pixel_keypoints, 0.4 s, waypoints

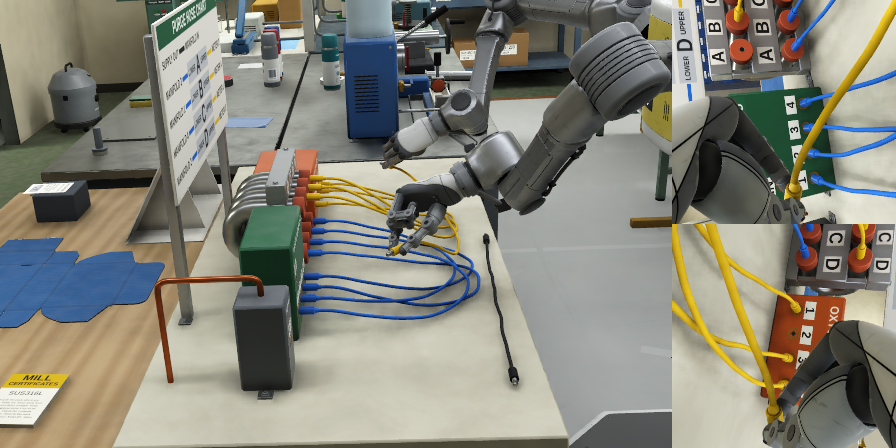R 132 -149 2064, -51 38 77, -72 30 -62, 1, tips 16 37 135, 17 61 135, 7 48 67, -11 47 60. L 108 38 1453, -51 81 -29, 72 21 -66, 2, tips 16 -36 134, 17 -60 135, 7 -49 68, -11 -47 60. Base. Camera 724, -5 -93 -37

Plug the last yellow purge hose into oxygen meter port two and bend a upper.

R558375491524415477522418478t503531487i506470485m500500500r500500500 L564393532522466556519462555t503470487i506528486m500500500r500500500 B500500500
